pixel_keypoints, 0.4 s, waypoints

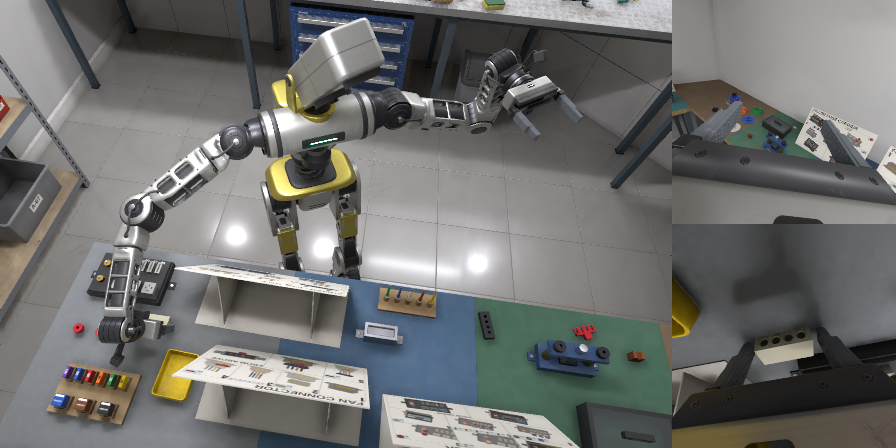R -511 286 1243, 3 18 98, -99 -13 5, 87. L 495 -222 995, 44 80 -41, -90 38 -22, 110. Base. Camera 1229, 3 -55 -84

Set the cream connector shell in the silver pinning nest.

R296650493332651494303645493 L685298500 B499500500
